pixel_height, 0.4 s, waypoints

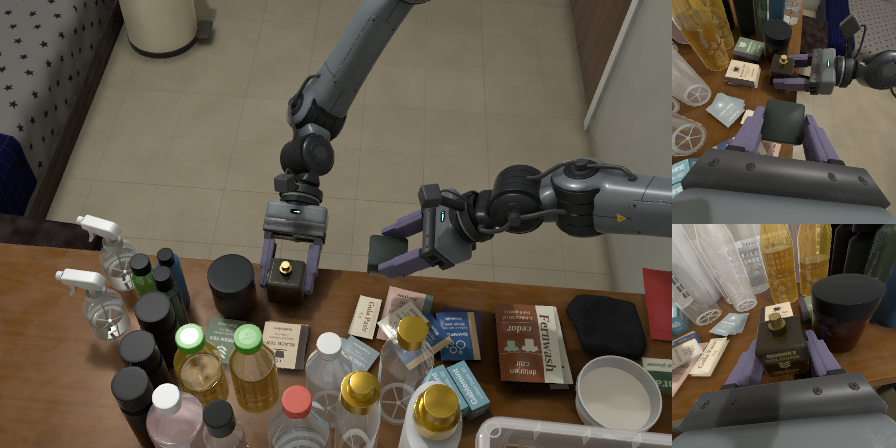R -64 973 605, -14 34 -93, -99 0 15, 58. L 91 880 602, -73 68 8, 11 0 99, 53. Base. Camera 1000, 1 80 59, 100 -1 0

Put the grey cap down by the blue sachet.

R286282027500500500481 L464266081500498500486 B500500500
